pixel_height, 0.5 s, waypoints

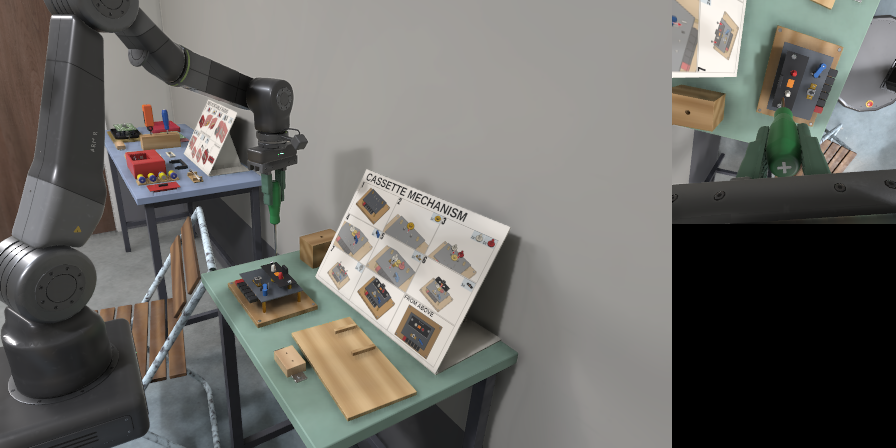R -135 360 982, -1 100 -1, -61 -1 -79, 27. Camera 607, 1 40 92, 100 -2 0

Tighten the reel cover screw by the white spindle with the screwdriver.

R270199236500372500489
